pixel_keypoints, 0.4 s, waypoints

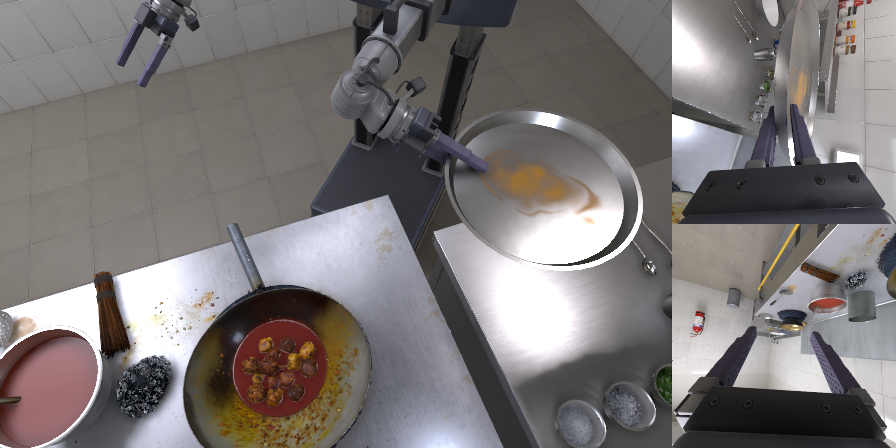R -441 -332 965, -58 78 25, 68 63 -38, 80. L 234 -92 747, 87 49 13, 31 -33 -89, 17. Camera 1903, -4 -49 -87

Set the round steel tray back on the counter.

R323196500 L578358503643406512636415492
